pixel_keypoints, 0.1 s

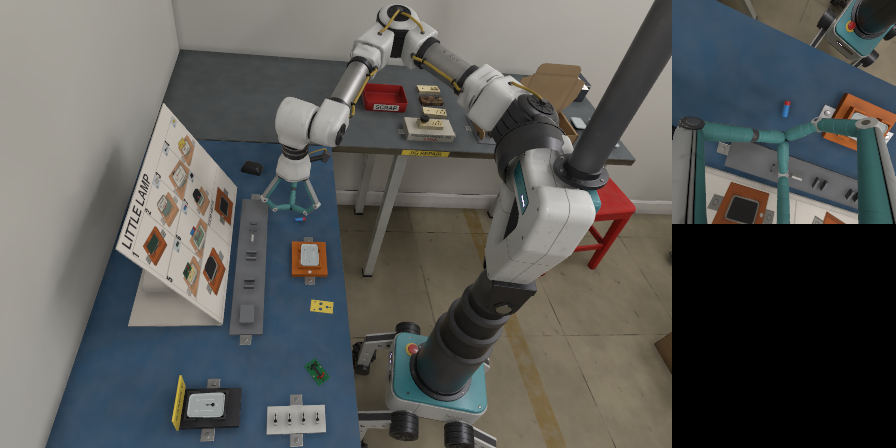R -116 -27 1122, -12 66 74, -6 74 -67, 3, tips 0 -6 167, 8 3 168, -8 3 167. Base. Camera 864, 12 -66 -74

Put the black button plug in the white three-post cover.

R466460456463507457464514462t500500500i497499499m503499499 B500500500
